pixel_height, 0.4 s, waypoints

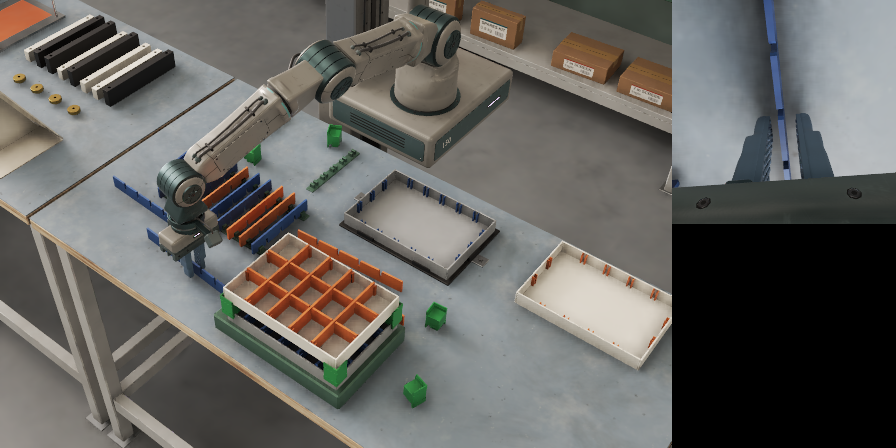R -285 1325 1242, 0 100 1, -68 0 -73, 19. Base. Camera 1345, 0 70 72, 100 0 0

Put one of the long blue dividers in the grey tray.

R193266019500500500481 B500500500
